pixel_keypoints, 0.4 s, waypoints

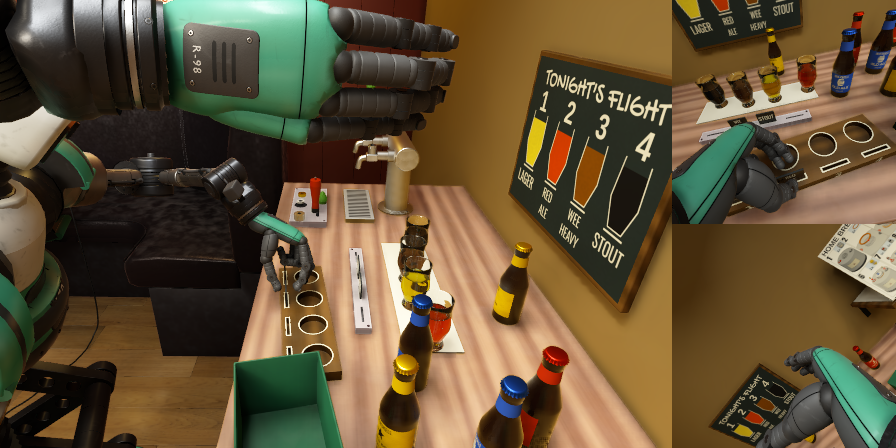R 19 -131 301, 56 -33 76, 82 33 -46, 96, tips 15 -12 123, 21 106 124, 4 106 125, -13 107 122, -28 104 102. L -89 109 779, 3 100 4, -98 4 -19, 21, tips 15 -29 124, 24 -65 125, 6 -64 125, -10 -40 65, -21 -39 58. Base. Camera 509, 3 -89 -46

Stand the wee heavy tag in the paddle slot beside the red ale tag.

R403222500 L470449506459547505483546504t500500500i500500500m500499500r500500501l500500500 B500500500
